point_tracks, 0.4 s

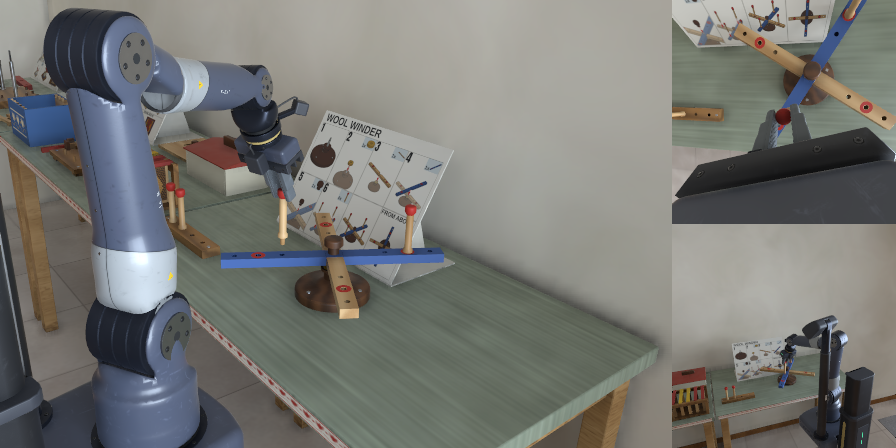R -97 -59 1206, 21 72 67, 82 25 -52, 20. Base. Camera 625, 3 -92 -38
0: (263.6, 138.1, 1.126)
1: (273.5, 188.3, 1.216)
2: (290.6, 193.3, 1.195)
base: (0.000, 0.000, 0.000)

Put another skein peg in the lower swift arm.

0: (304.8, 156.7, 1.051)
1: (321.1, 210.5, 1.134)
2: (332.3, 215.7, 1.114)
